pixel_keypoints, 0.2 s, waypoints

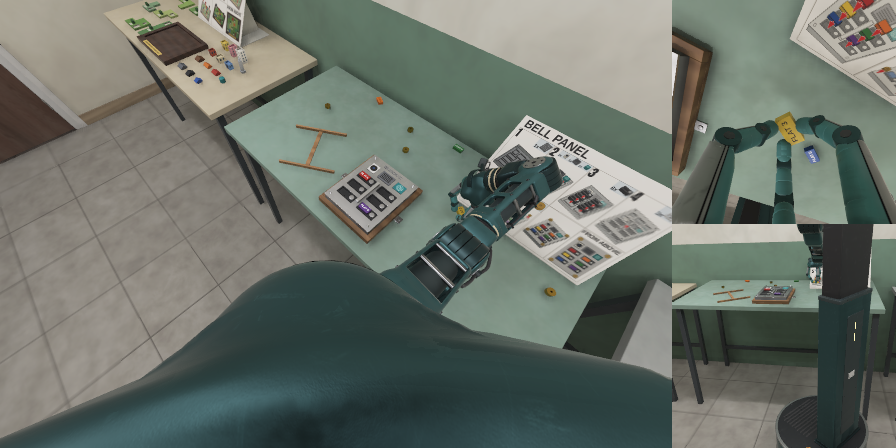R 378 -37 740, -1 48 88, 66 66 -35, 22, tips 0 -17 153, 21 12 152, -14 8 153. Base. Head -7 62. Camera 1572, 0 -47 -88

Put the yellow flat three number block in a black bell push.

R626429511604465503612470515t500500500i486492493m504498498 B500500500
